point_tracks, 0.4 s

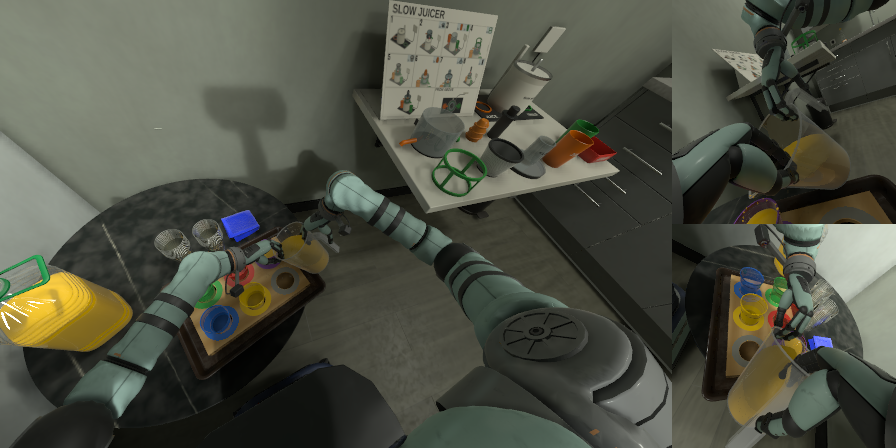R -47 48 646, 16 65 74, -98 2 20, 49, tips 13 9 105, 18 71 106, 3 71 106. L -165 100 652, 42 43 80, -53 83 -17, 0, tips 12 -35 104, 17 -45 105, 4 -45 104. Base. Head -29 39. Camera 1172, 16 -54 -83
0: (308.3, 211.0, 0.557)
1: (330.3, 239.7, 0.639)
2: (307.2, 239.7, 0.653)
3: (0.013, 0.009, 0.105)
4: (0.018, 0.071, 0.106)
5: (0.003, 0.071, 0.106)
10: (248.4, 242.7, 0.555)
11: (276.5, 260.4, 0.650)
12: (280.4, 254.6, 0.653)
13: (0.012, -0.035, 0.104)
14: (0.017, -0.045, 0.105)
15: (0.004, -0.045, 0.104)
base: (0.000, 0.000, 0.000)
head: (-0.498, 0.680)

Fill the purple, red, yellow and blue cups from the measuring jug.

0: (308.7, 210.0, 0.554)
1: (327.6, 239.2, 0.638)
2: (309.2, 239.0, 0.649)
3: (0.018, 0.042, 0.097)
4: (0.017, 0.062, 0.106)
5: (0.004, 0.059, 0.103)
10: (248.9, 242.8, 0.556)
11: (276.8, 260.6, 0.650)
12: (280.7, 254.8, 0.653)
13: (0.016, -0.061, 0.089)
14: (0.016, -0.026, 0.095)
15: (0.004, -0.038, 0.100)
head: (-0.495, 0.681)
